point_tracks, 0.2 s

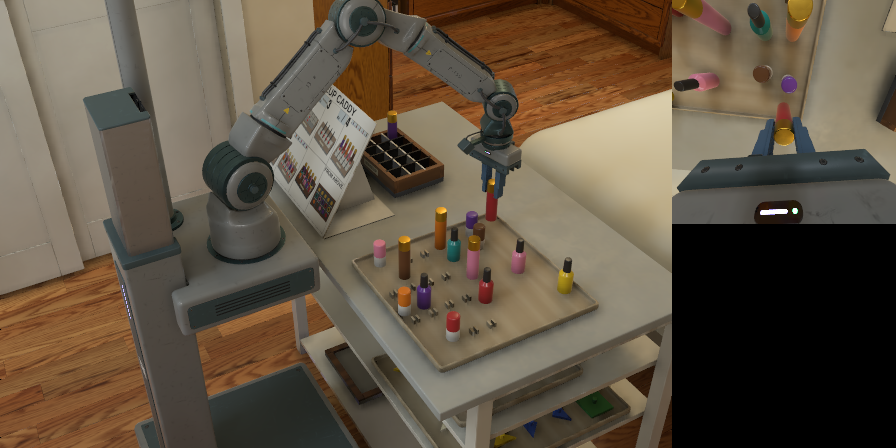R 352 -78 1852, 5 80 59, -61 -44 65, 25. Camera 1161, -5 -81 -59
0: (495.0, 142.1, 1.781)
1: (498.9, 192.4, 1.837)
2: (484.2, 184.1, 1.866)

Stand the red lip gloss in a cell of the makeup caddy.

0: (484.0, 127.1, 1.801)
1: (484.4, 174.9, 1.866)
2: (477.5, 171.6, 1.878)
